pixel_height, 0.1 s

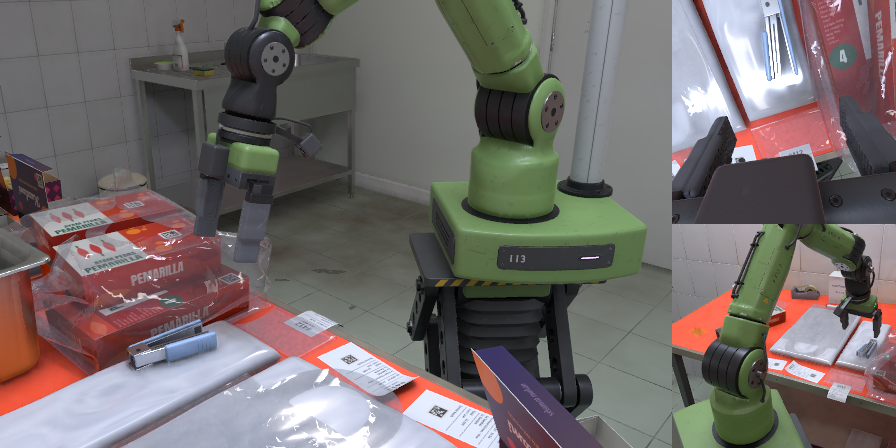R -139 299 729, -22 96 -17, -61 0 79, 94. Camera 459, 0 36 93, 100 1 0

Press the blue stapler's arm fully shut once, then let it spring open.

done
